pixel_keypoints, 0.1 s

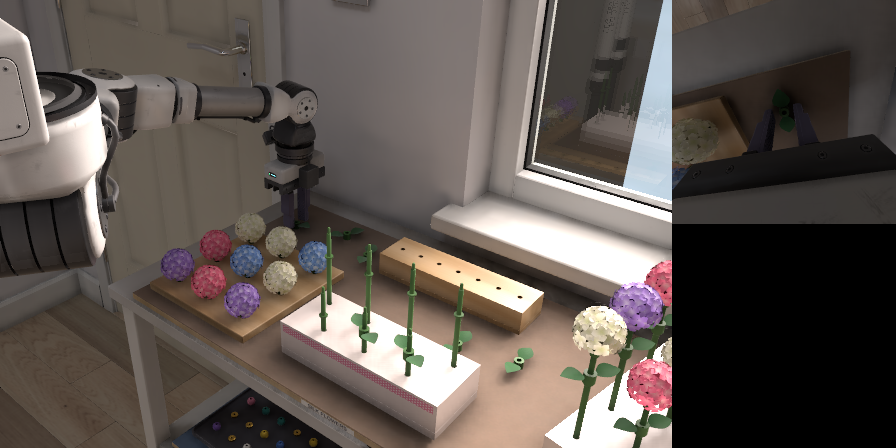R -75 -13 1315, -1 87 49, 66 -36 66, 27. Base. Camera 1408, 0 -88 -48

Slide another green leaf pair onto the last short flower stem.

R458405502451499502468486502
